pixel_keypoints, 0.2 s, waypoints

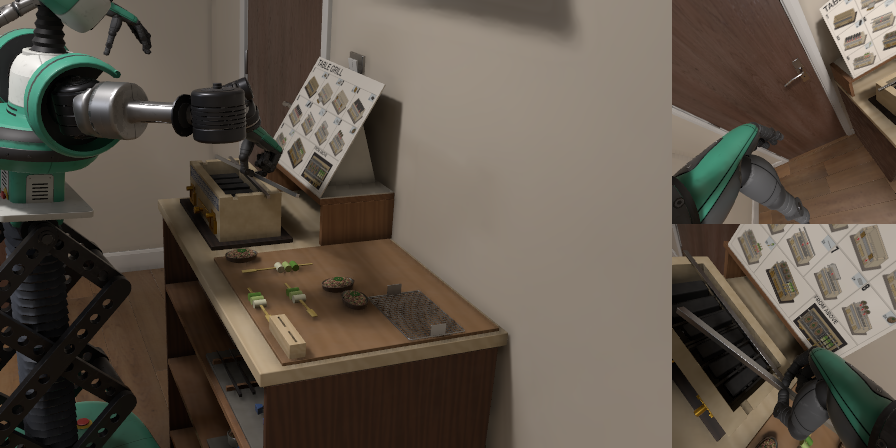R -189 -104 1841, -19 95 23, 73 -2 68, 0, tips 18 37 105, 19 55 108, 6 45 63, -10 43 56, -22 42 51. L -588 -489 2236, -5 94 34, -84 15 -51, 96, tips 15 12 123, 21 -106 124, 4 -106 125, -13 -107 122, -28 -104 102. Base. Camera 1525, 5 -94 -34

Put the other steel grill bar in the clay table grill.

R411350526398422528405423526t503518489i504482487m500500500r500500500l500500500 L290175500272241500312239500 B500500500
